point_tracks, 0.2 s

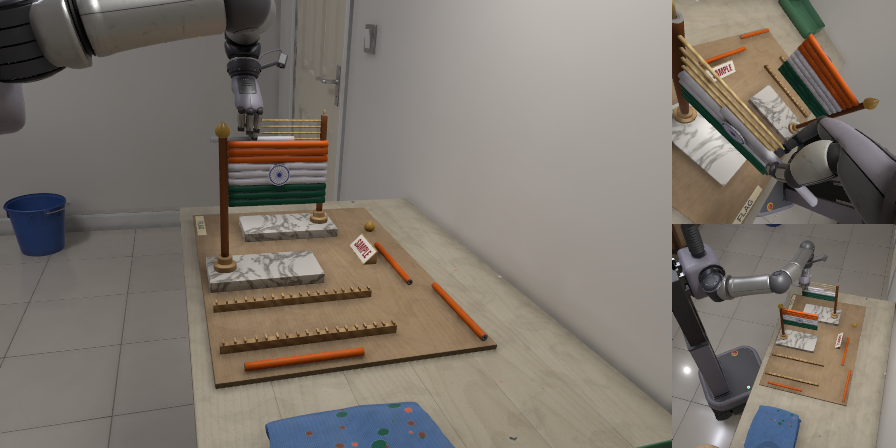R -168 -176 1039, -12 81 58, 25 59 -77, 2, tips 13 29 105, 13 50 106, 5 36 61, -9 34 54. Base. Camera 1257, 6 -92 -37
0: (253.0, 77.3, 0.970)
1: (250.8, 132.8, 1.048)
2: (252.2, 137.8, 1.031)
3: (0.013, 0.029, 0.105)
4: (0.013, 0.050, 0.106)
5: (0.005, 0.036, 0.061)
6: (-0.009, 0.034, 0.054)
base: (0.000, 0.000, 0.000)

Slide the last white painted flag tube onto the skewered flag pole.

0: (252.9, 77.2, 0.970)
1: (250.7, 132.5, 1.048)
2: (252.1, 137.9, 1.030)
3: (0.013, 0.027, 0.105)
4: (0.013, 0.051, 0.106)
